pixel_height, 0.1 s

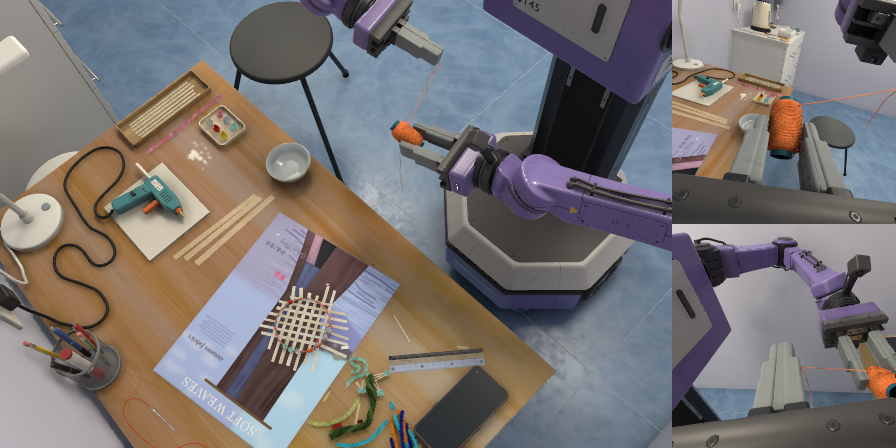R 60 795 709, 79 21 -57, -58 0 -81, 0. L 24 876 602, -80 18 57, 58 0 81, 31. Camera 1103, -10 88 46, 99 12 0

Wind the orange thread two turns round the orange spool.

R438066251500499500500 L414140227500500500469
